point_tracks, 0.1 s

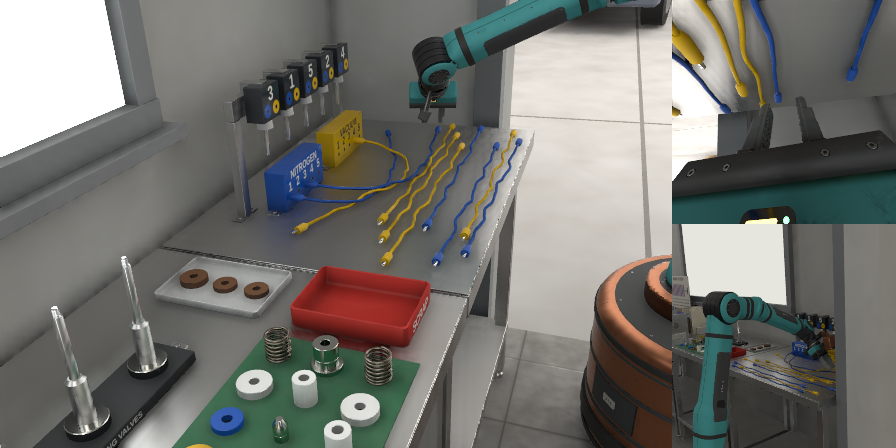R 242 -270 1624, 12 40 91, -99 -1 13, 31. Camera 1349, -6 -90 -44
0: (432.1, 87.9, 1.515)
1: (441.3, 115.9, 1.620)
2: (421.0, 116.1, 1.627)

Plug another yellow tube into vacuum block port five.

0: (438.3, 84.9, 1.558)
1: (452.8, 112.8, 1.656)
2: (433.1, 112.2, 1.671)
